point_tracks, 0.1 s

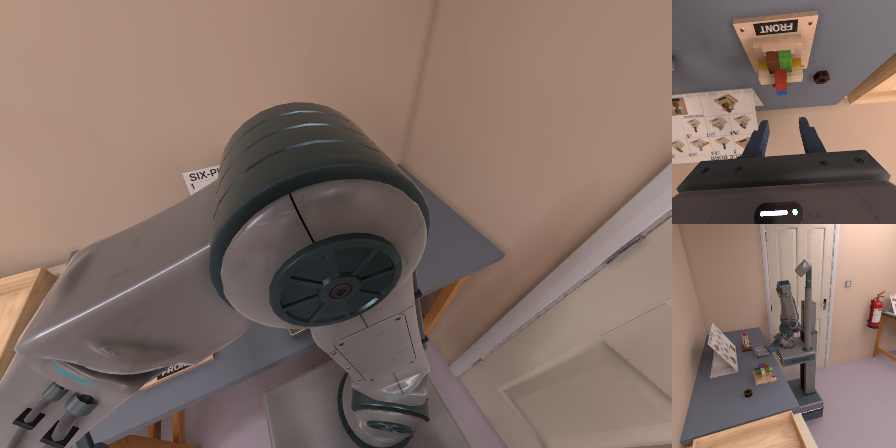R -358 190 424, -33 -7 94, -91 30 -29, 43. Base. Camera 635, 0 -70 -71
0: (80.0, 381.4, 0.311)
1: (145.8, 326.8, 0.433)
2: (103.4, 342.5, 0.415)
base: (0.000, 0.000, 0.000)

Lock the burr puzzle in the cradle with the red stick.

0: (72.2, 383.8, 0.300)
1: (142.3, 326.8, 0.422)
2: (98.6, 343.0, 0.404)
